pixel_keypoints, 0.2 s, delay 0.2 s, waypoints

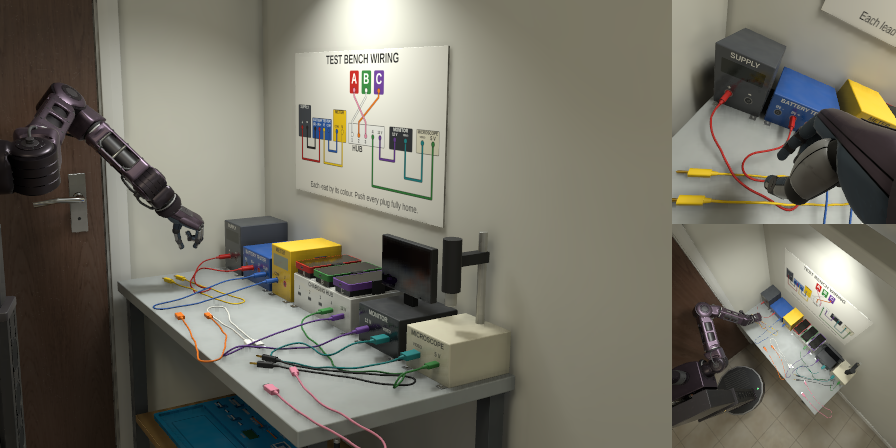R -364 51 1905, -12 88 46, 94 -5 33, 11, tips 12 23 104, 13 56 105, 5 36 63, -8 34 56, -18 33 50. Base. Camera 523, 0 -98 -19

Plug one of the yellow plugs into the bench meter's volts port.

R351463509343529507352528507t500500500i500500500m500501500r500500500l500500499 B500500500
